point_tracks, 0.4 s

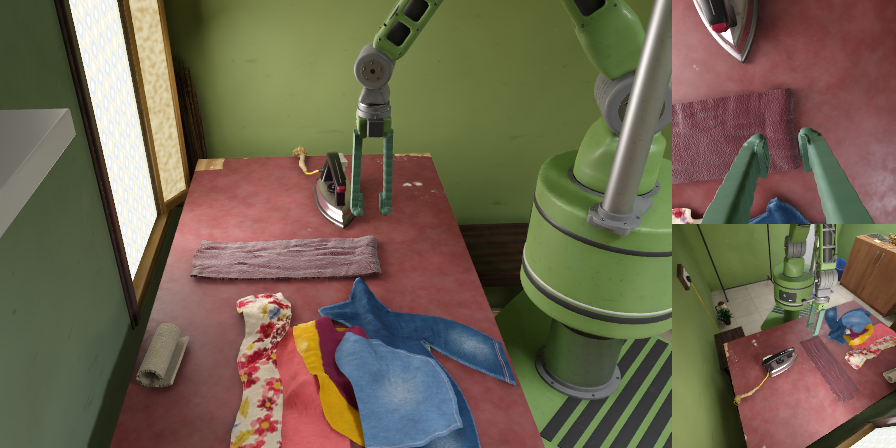R 78 -42 1405, 0 84 54, 100 -3 4, 37. Camera 1638, -1 -84 -54
0: (371.6, 155.6, 1.340)
1: (357.4, 204.4, 1.404)
2: (382.7, 203.7, 1.406)

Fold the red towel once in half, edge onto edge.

0: (372.4, 170.0, 1.363)
1: (358.5, 217.4, 1.426)
2: (383.4, 216.7, 1.428)
